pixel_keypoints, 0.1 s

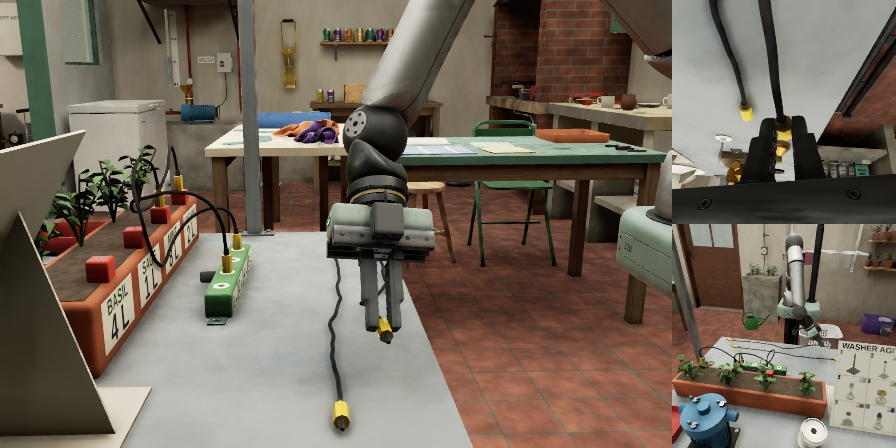R 49 98 646, 1 91 -42, 99 6 16, 12. Base. Camera 316, -1 -97 -24

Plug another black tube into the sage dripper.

R512439509501595532519597534 B500500500
